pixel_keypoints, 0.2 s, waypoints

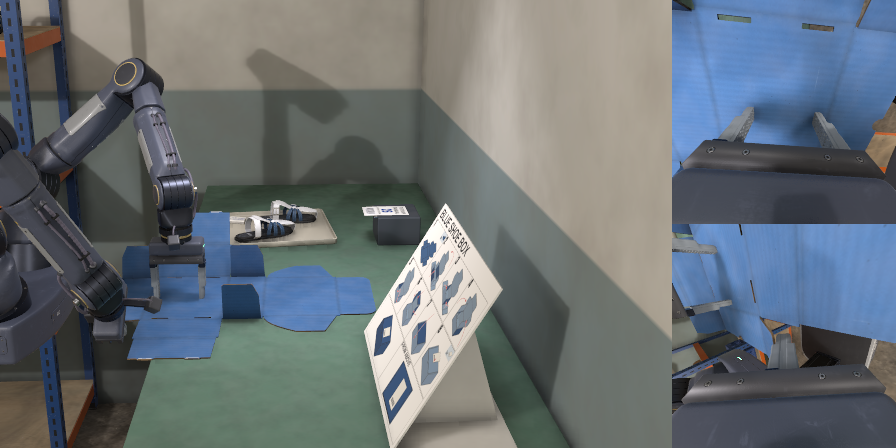R -420 205 1646, -4 46 89, 3 89 -46, 0. L -337 147 1819, 0 95 31, -100 1 -4, 85. Base. Camera 1517, 0 -95 -31

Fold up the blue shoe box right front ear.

R274599503287627502286641502 L341526501318605501369604501 B500500500
